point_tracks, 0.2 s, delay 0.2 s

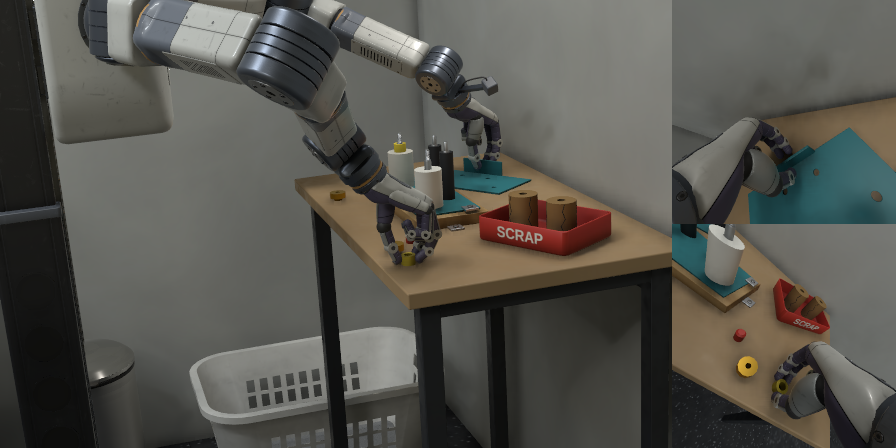R 110 45 1692, 8 96 28, 97 -14 21, 16, tips 15 30 125, 24 60 126, 6 62 125, -10 40 66, -21 39 60. L 288 -123 2175, 8 96 28, -68 25 -69, 20, tips 15 -30 124, 24 -65 125, 6 -66 125, -10 -40 66, -22 -39 59. Base. Camera 540, -8 -96 -28
0: (402.3, 176.5, 1.658)
1: (395.8, 254.4, 1.688)
2: (418.3, 251.0, 1.696)
3: (0.015, 0.030, 0.125)
4: (0.024, 0.060, 0.126)
5: (0.006, 0.062, 0.125)
6: (-0.010, 0.040, 0.066)
7: (-0.021, 0.039, 0.060)
10: (479.4, 99.9, 2.141)
11: (475.8, 162.6, 2.161)
12: (487.9, 158.2, 2.189)
13: (0.015, -0.030, 0.124)
14: (0.024, -0.065, 0.125)
15: (0.006, -0.066, 0.125)
16: (-0.010, -0.040, 0.066)
17: (-0.022, -0.039, 0.059)
base: (0.000, 0.000, 0.000)

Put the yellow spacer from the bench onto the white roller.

0: (401.8, 171.6, 1.657)
1: (400.3, 248.9, 1.689)
2: (412.8, 247.0, 1.693)
3: (0.017, 0.043, 0.121)
4: (0.023, 0.055, 0.124)
5: (0.006, 0.057, 0.123)
6: (-0.010, 0.040, 0.063)
7: (-0.020, 0.039, 0.057)
10: (479.7, 104.1, 2.143)
11: (476.2, 166.6, 2.163)
12: (487.9, 162.2, 2.190)
13: (0.015, -0.028, 0.125)
14: (0.024, -0.065, 0.126)
15: (0.006, -0.065, 0.126)
16: (-0.010, -0.040, 0.067)
17: (-0.021, -0.039, 0.060)
